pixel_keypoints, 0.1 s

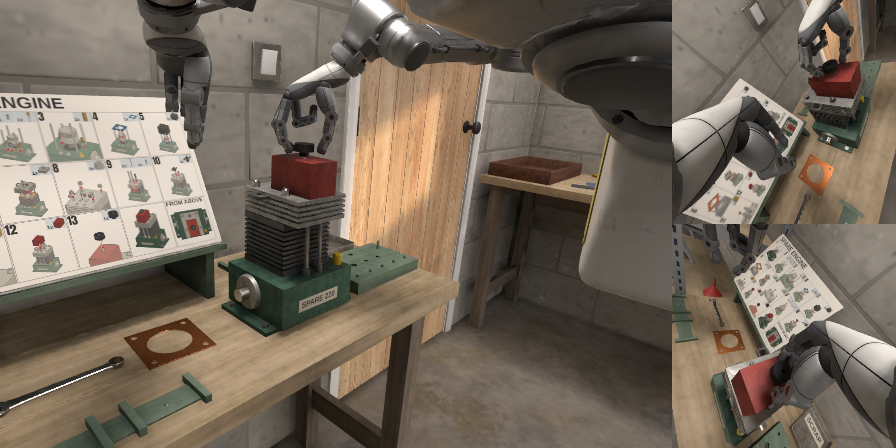R -53 -139 778, -5 96 29, -99 -8 9, 40, tips 14 23 134, 26 79 135, 7 79 135, -11 43 65. L -191 -121 598, -6 95 30, 20 30 -93, 11, tips 15 -31 134, 16 -69 135, 7 -47 80, -11 -44 72. Base. Camera 422, 6 -95 -29

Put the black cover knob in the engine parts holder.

R470275498483385480454379517t500499500i500500500m500500500r500500505 L357224500359368496361364503t500500500i500500500m500500500r500500500 B500500500
